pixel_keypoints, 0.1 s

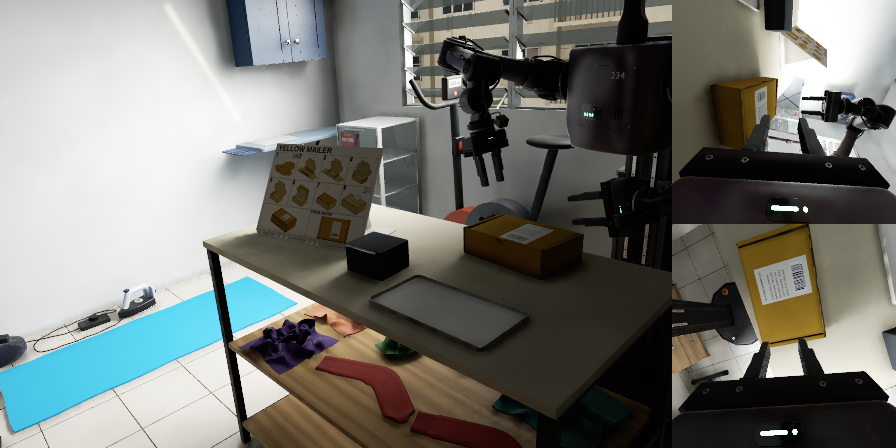R 406 -116 1318, 25 95 17, -89 30 -36, 40. L 510 -30 1072, -51 3 86, -22 -97 -10, 40. Base. Camera 1337, -9 -94 -32

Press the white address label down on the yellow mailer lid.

done
